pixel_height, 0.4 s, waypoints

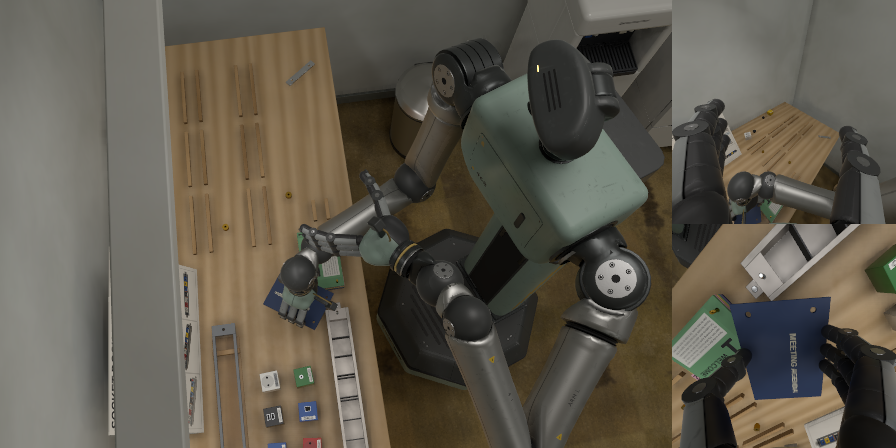R -90 1664 389, 0 100 -2, -45 -1 -89, 80, tips 0 -47 145, 23 50 147, 0 50 147, -23 50 147. L -1 1135 434, -71 24 67, 68 -4 73, 126, tips 0 76 145, 23 -74 147, 0 -74 147, -23 -74 147. Base. Camera 1758, -1 94 33, 100 1 0

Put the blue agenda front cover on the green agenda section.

R310278093500548499485t500515499i500494500m500493500r500492500 L338207622500500500500 B500500500
